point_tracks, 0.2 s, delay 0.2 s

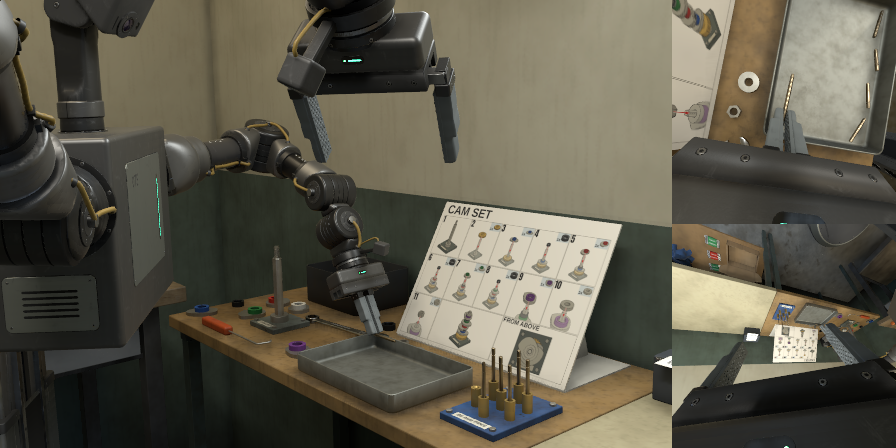R 43 -70 698, 22 71 66, -94 -3 35, 110. L 73 200 1488, 32 92 -22, -81 14 -57, 5. Base. Camera 502, -3 -99 -17
0: (355.7, 28.0, 0.619)
1: (454.3, 144.7, 0.676)
2: (316.1, 145.5, 0.721)
10: (352.7, 268.7, 1.515)
11: (367.9, 328.4, 1.482)
12: (377.9, 325.6, 1.495)
base: (0.000, 0.000, 0.000)

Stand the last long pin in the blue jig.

0: (354.8, 28.0, 0.618)
1: (453.6, 144.8, 0.675)
2: (315.3, 145.5, 0.720)
10: (356.3, 243.8, 1.444)
11: (383.6, 302.7, 1.423)
12: (393.2, 297.3, 1.424)
